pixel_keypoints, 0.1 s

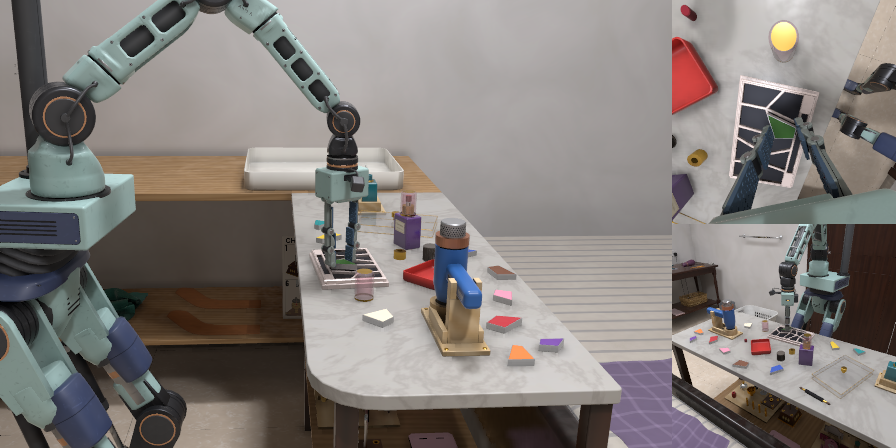R 10 62 1533, -2 96 27, -81 15 -57, 38. Base. Camera 537, 2 -96 -28

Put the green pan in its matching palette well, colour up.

R504464501513544499493551503
